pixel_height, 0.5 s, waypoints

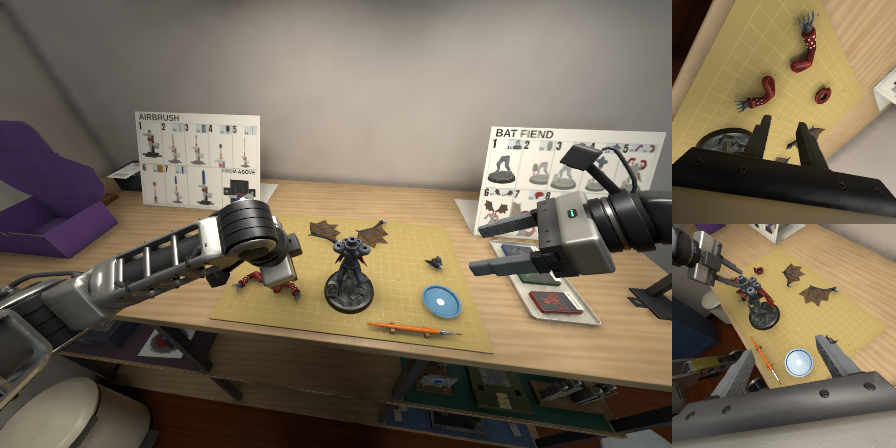R 233 255 244, -59 71 39, 55 0 84, 85. L -104 368 308, 2 88 48, -34 -44 83, 36. Base. Head 0 40. Camera 454, 0 64 76, 100 0 0

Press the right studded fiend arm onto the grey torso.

R484247199 L266257077445533519500 B500500500
